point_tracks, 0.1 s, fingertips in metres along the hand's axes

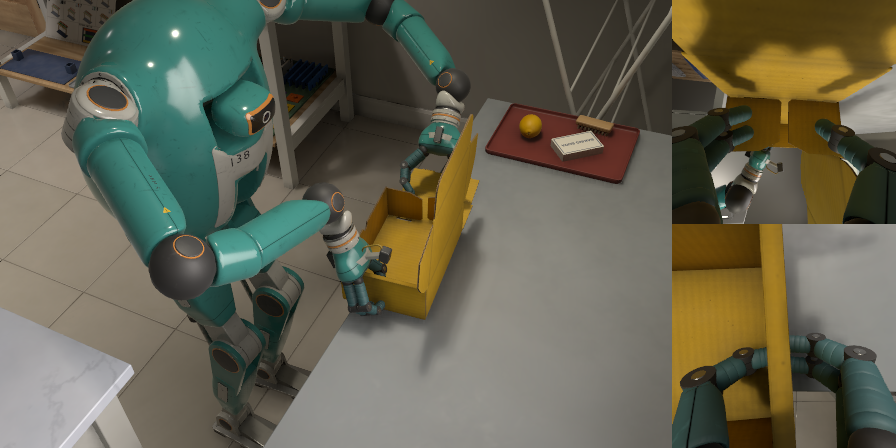R 79 150 1343, 43 79 43, -40 60 -69, 3, tips 0 -14 129, 12 6 130, -12 6 131. L 191 -61 1502, -23 97 -11, 93 18 -32, 63, tips 0 41 140, 12 -40 141, -12 -39 141. Base. Camera 1835, -8 -73 -68
0: (350.7, 254.4, 1.291)
1: (380.4, 300.7, 1.351)
2: (375.8, 309.4, 1.335)
3 thumb: (0.000, -0.014, 0.129)
4 index: (0.012, 0.006, 0.130)
5 middle: (-0.012, 0.006, 0.131)
10: (440.5, 137.2, 1.515)
11: (448.0, 196.5, 1.489)
12: (408.6, 189.6, 1.516)
13 thumb: (0.000, 0.041, 0.140)
14 index: (0.012, -0.040, 0.141)
15 middle: (-0.012, -0.039, 0.141)
base: (0.000, 0.000, 0.000)

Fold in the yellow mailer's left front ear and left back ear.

0: (350.0, 253.8, 1.292)
1: (379.3, 301.3, 1.350)
2: (375.3, 308.6, 1.336)
3 thumb: (0.000, 0.004, 0.115)
4 index: (0.012, -0.008, 0.120)
5 middle: (-0.012, -0.010, 0.120)
10: (440.8, 134.8, 1.518)
11: (449.1, 194.1, 1.493)
12: (409.5, 187.7, 1.520)
15 middle: (-0.012, -0.040, 0.141)
